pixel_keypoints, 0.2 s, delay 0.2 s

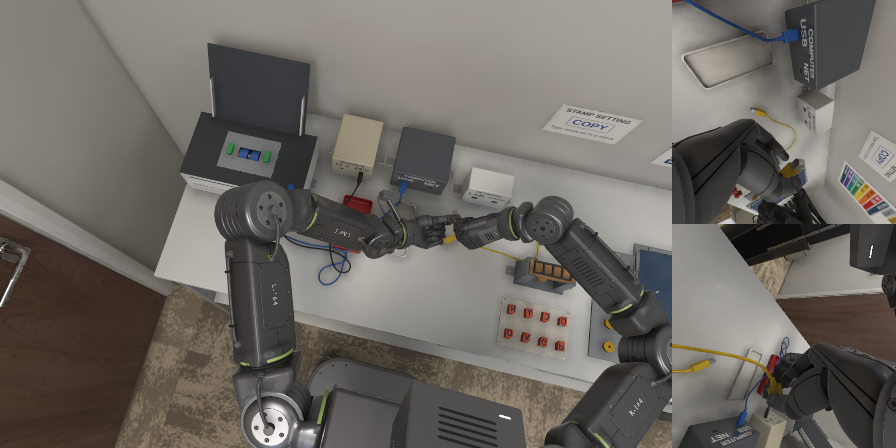R 268 1 1028, -28 -36 89, -75 66 3, 4, tips 17 28 104, 13 50 105, 5 38 53, -8 36 47, -18 35 43. L 253 -10 1039, 97 -23 -8, -13 -20 -97, 14, tips 13 -21 104, 12 -57 106, 6 -37 60, -9 -34 53, -19 -34 48. Base. Camera 1159, 1 -31 -95

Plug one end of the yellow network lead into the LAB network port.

R655532500626496500620503500t500513495i502487495m500500501r500500500l500500500 L551515502606495505604498499t500500500i500501500m500500502r500500502l501500501 B500500500
